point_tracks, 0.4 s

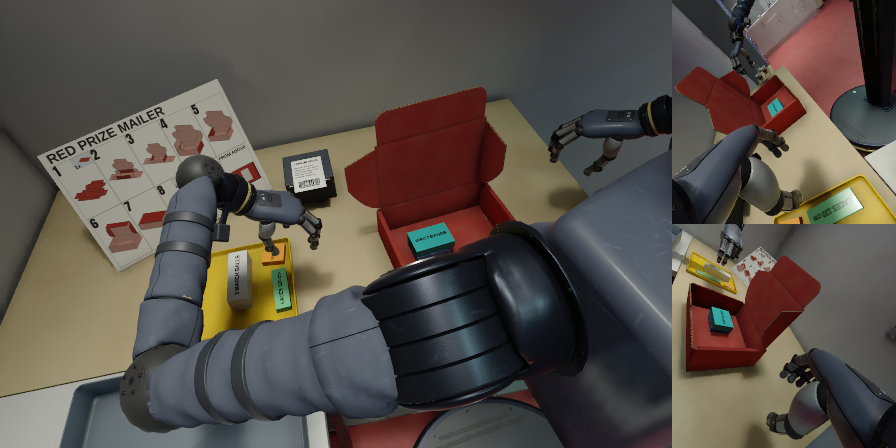R 471 -122 819, -9 55 83, -86 -46 21, 52, tips 14 14 125, 21 80 126, 4 81 125, -13 81 121, -27 83 110. L -82 41 783, 13 65 75, -97 24 -4, 57, tips 15 -11 125, 24 -84 126, 6 -82 125, -10 -40 66, -21 -39 59. Base. Camera 739, -13 -65 -75
0: (610.9, 115.2, 0.719)
1: (589.7, 169.6, 0.811)
2: (554.2, 154.0, 0.826)
3: (0.014, 0.014, 0.125)
4: (0.021, 0.080, 0.126)
5: (0.004, 0.081, 0.125)
6: (-0.013, 0.081, 0.121)
7: (-0.027, 0.083, 0.110)
10: (277.3, 200.9, 0.694)
11: (272.5, 249.3, 0.782)
12: (311.8, 239.6, 0.785)
13: (0.015, -0.011, 0.125)
14: (0.024, -0.084, 0.126)
15: (0.006, -0.082, 0.125)
16: (-0.010, -0.040, 0.066)
17: (-0.021, -0.039, 0.059)
base: (0.000, 0.000, 0.000)

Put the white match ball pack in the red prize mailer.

0: (610.8, 115.2, 0.720)
1: (589.6, 169.5, 0.811)
2: (554.3, 153.9, 0.827)
3: (0.015, 0.014, 0.125)
10: (214.7, 213.0, 0.704)
11: (217.6, 258.6, 0.793)
12: (255.2, 250.3, 0.794)
13: (0.015, -0.013, 0.125)
14: (0.024, -0.081, 0.126)
15: (0.006, -0.082, 0.126)
16: (-0.010, -0.040, 0.065)
17: (-0.021, -0.040, 0.060)
